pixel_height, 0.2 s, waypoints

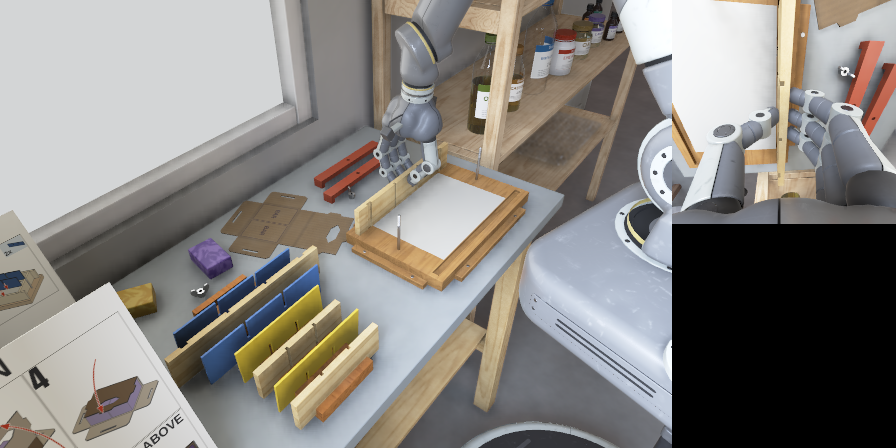R 110 594 901, -8 100 5, -74 -9 67, 6, tips 0 -17 176, 30 12 178, 0 12 178, -30 13 178. Camera 675, -4 62 78, 100 6 0

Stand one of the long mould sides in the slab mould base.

R406172081500500500494t500501500i500499500m500499500r500499500
